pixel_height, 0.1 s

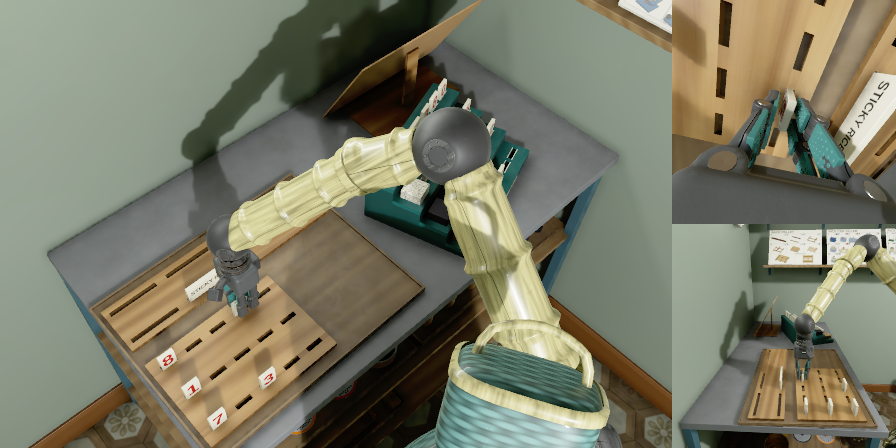R -203 1290 775, 0 100 1, -68 -1 73, 22. Base. Camera 1337, 0 80 60, 100 0 0

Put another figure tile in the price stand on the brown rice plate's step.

R242299047500500500478 B500500500
